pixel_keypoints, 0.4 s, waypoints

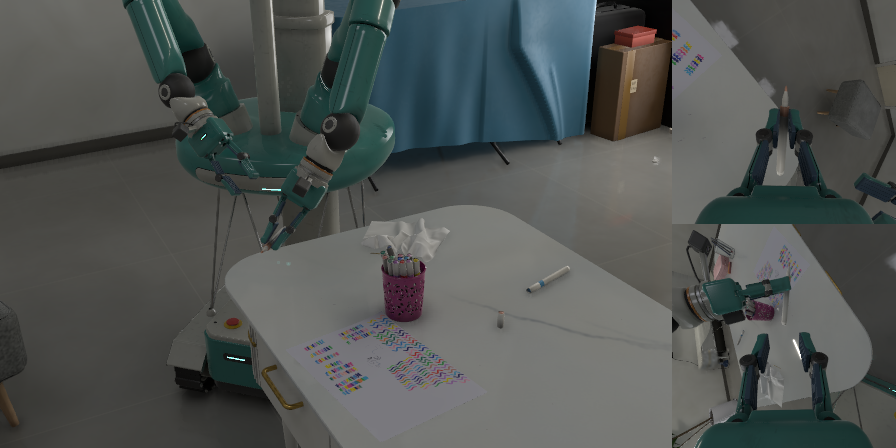R -182 -84 1587, 59 78 -23, -71 63 33, 39. L -116 27 1506, -53 84 12, -84 -54 4, 11. Camera 832, -4 -90 -43

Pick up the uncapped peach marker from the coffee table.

R382384495426440495406469495 L465417510424493502433501506
